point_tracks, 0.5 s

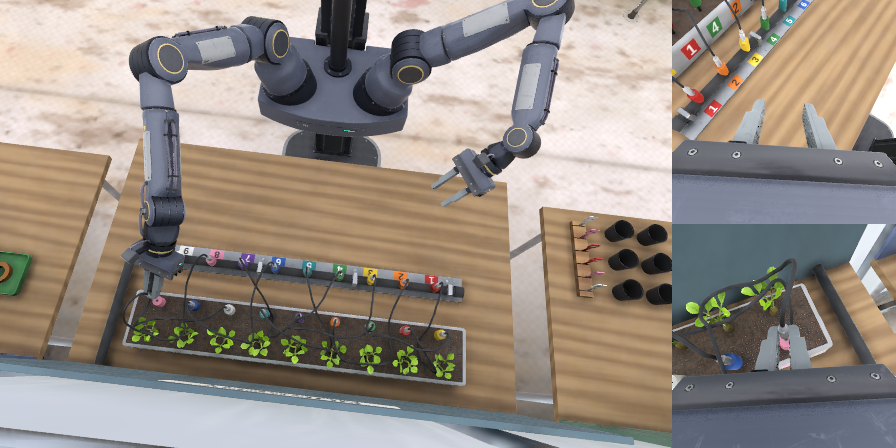R -440 161 968, -31 85 42, -92 -39 10, 10. L 273 -78 1045, -68 50 53, -40 -87 29, 43. Base. Camera 1957, 5 -35 -94
0: (157.5, 249.0, 0.917)
1: (156.5, 293.0, 0.966)
2: (145.4, 287.9, 0.969)
10: (481.4, 166.3, 0.981)
11: (434.9, 182.6, 1.054)
12: (446.5, 203.2, 1.036)
base: (0.000, 0.000, 0.000)

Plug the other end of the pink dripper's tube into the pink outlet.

0: (159.1, 251.3, 0.927)
1: (156.3, 293.8, 0.976)
2: (148.9, 290.5, 0.978)
10: (488.6, 165.5, 0.980)
11: (441.7, 182.0, 1.054)
12: (453.4, 202.5, 1.036)
